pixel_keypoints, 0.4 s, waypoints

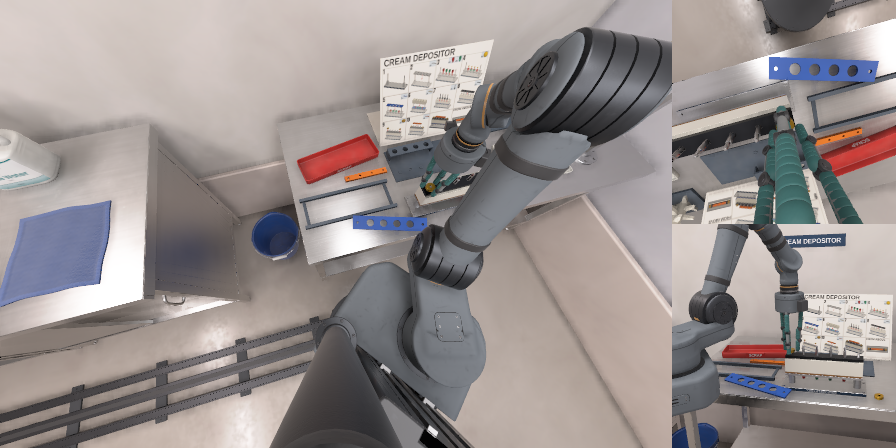R 303 -121 710, 0 36 93, -73 63 -25, 36. Base. Camera 765, 0 -36 -93

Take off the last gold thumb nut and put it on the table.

R612407500596435498592449502 B500500500
